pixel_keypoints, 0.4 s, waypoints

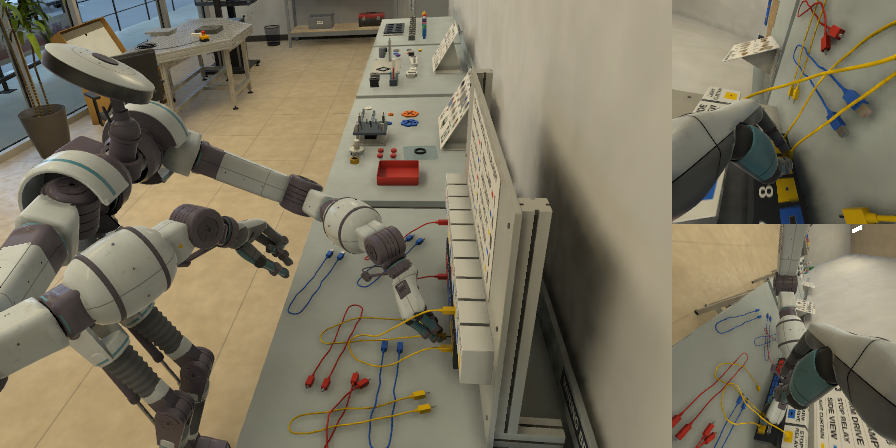R -119 93 1223, 69 64 32, 14 -56 82, 9, tips 21 37 154, 23 79 155, 9 54 92. L 252 269 1332, 69 67 28, 8 -45 89, 0, tips 21 -44 152, 25 -73 154, 9 -56 79. Base. Camera 1830, -6 -86 -50

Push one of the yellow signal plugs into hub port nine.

R408509500446564502449554498t500500500i500500500m500500500 L569614500t503481493i503519492m500500500 B500500500
